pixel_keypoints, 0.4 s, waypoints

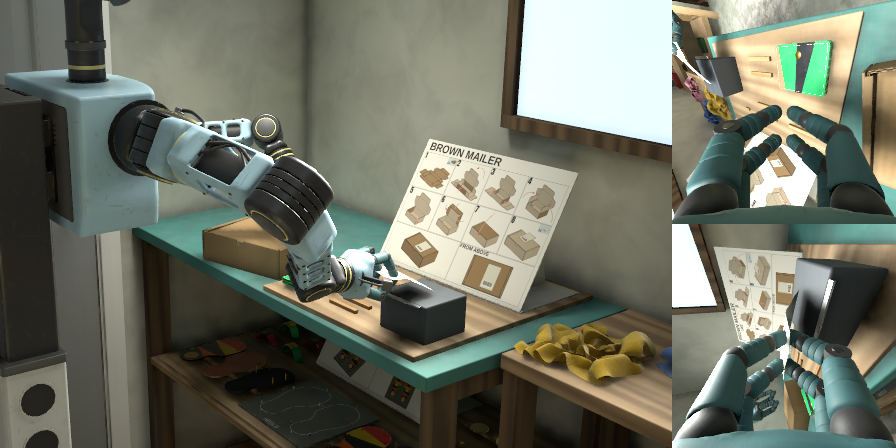R 87 89 1727, 58 2 82, -16 98 9, 0, tips 18 -2 129, 19 7 131, -19 4 130, -19 -6 130. L -51 -8 2034, 45 87 -21, -44 42 79, 4, tips 18 10 131, 19 -10 131, -19 -10 131, -19 10 131. Base. Camera 1561, 2 -96 -28

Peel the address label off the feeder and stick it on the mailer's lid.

R474542551517531545515550546t500519488i500463469m500467474r500535473 L451417506474492503478482500t500500500i500500500m500500500r500500500 B500500500
